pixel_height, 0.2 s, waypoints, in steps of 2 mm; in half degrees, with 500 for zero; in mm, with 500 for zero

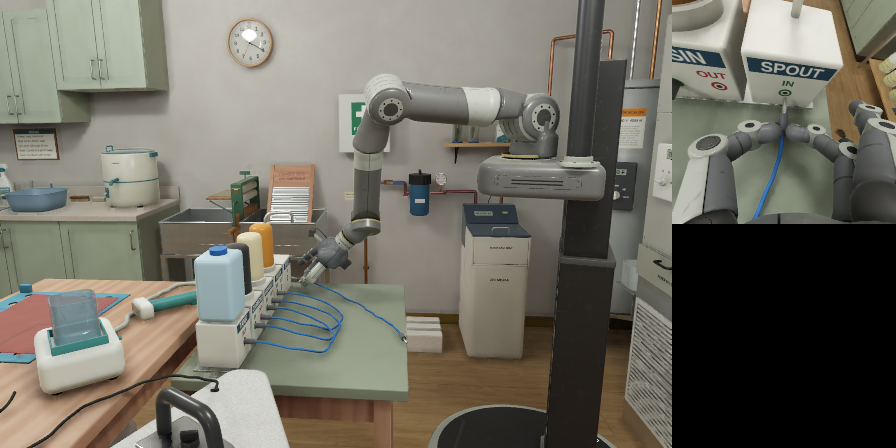R -111 504 1503, -70 69 19, 14 -13 98, 5, tips 0 -16 158, 30 94 177, 0 12 161, -30 94 177. Camera 1276, 0 21 98, 100 2 0

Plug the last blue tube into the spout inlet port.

R301279385500500500495t500507496i500500500m500489494r500500500
